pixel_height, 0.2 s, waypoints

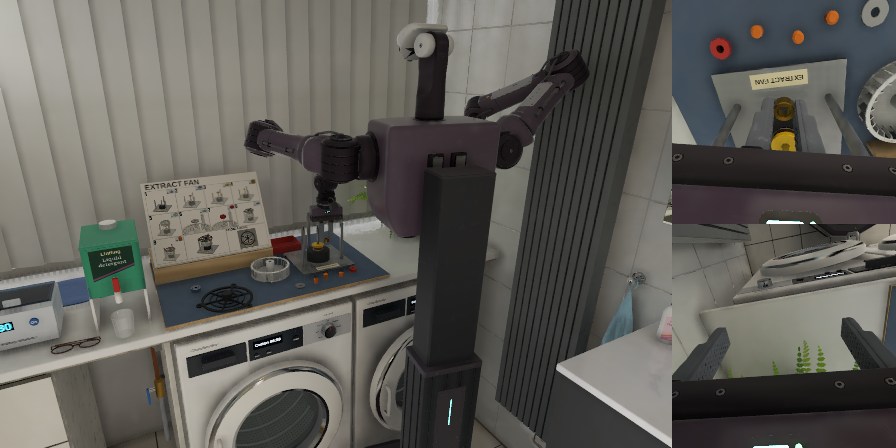R 472 423 1513, 0 100 -1, -93 0 -37, 110. L -36 595 1479, 0 100 0, -97 0 -25, 18. Base. Camera 739, 0 34 94, 100 0 0

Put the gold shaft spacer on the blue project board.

R468188315500500500500 L329249109500500500483 B500500500
